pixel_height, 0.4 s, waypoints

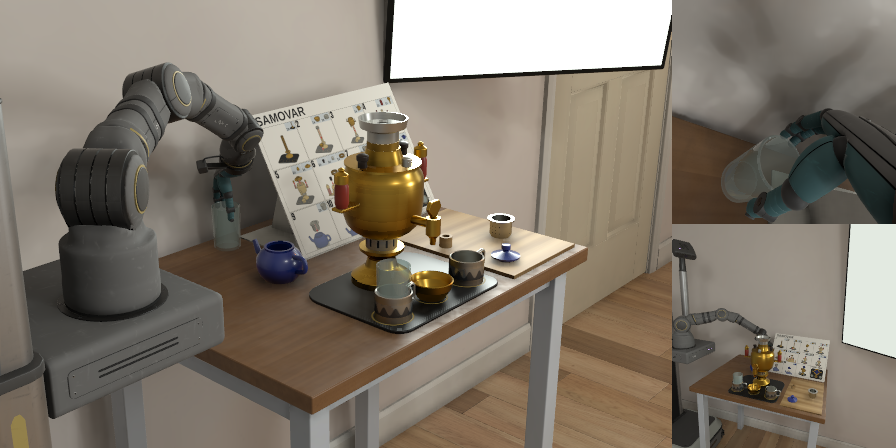R -224 650 1843, 0 100 0, -34 0 94, 72, tips 13 -3 104, 20 82 105, 5 82 105. Base. Camera 730, 0 35 94, 100 1 0

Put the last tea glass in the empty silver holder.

R225208081500500500465t500518500i500482500m500483500 B500500499
